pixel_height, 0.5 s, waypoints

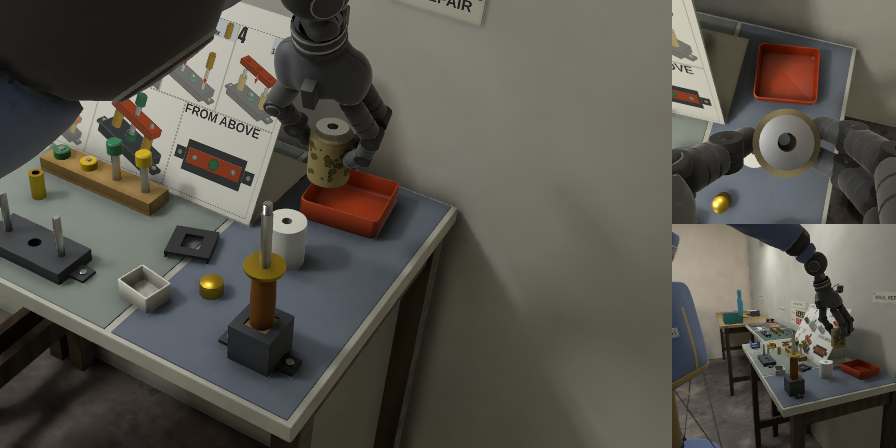R 42 562 901, 13 92 37, 95 0 -32, 44, tips 0 -34 176, 15 33 178, -15 33 178. Base. Camera 756, 5 61 79, 100 -9 0

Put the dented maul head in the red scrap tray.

R345149133501471500485t500511497i500491498m500491498
